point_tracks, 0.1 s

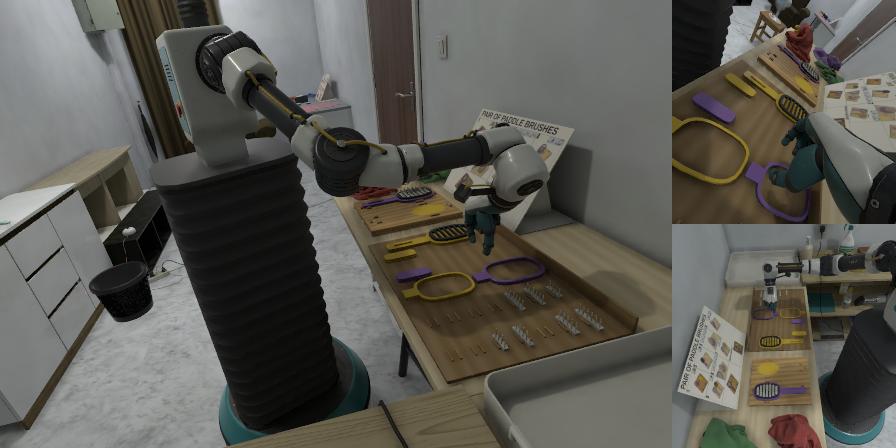R 319 43 831, 14 89 43, -18 -40 90, 25, tips 15 19 125, 15 75 125, 6 43 74, -9 40 66, -21 39 60. Base. Camera 525, -14 -89 -42
0: (479.8, 192.5, 0.780)
1: (483.8, 247.1, 0.811)
2: (473.2, 238.0, 0.851)
3: (0.015, 0.019, 0.125)
4: (0.015, 0.075, 0.125)
5: (0.006, 0.043, 0.074)
6: (-0.009, 0.040, 0.066)
7: (-0.021, 0.039, 0.060)
base: (0.000, 0.000, 0.000)

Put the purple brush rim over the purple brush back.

0: (483.4, 206.3, 0.771)
1: (487.4, 261.1, 0.802)
2: (476.5, 251.3, 0.842)
6: (-0.009, 0.040, 0.067)
7: (-0.021, 0.039, 0.059)
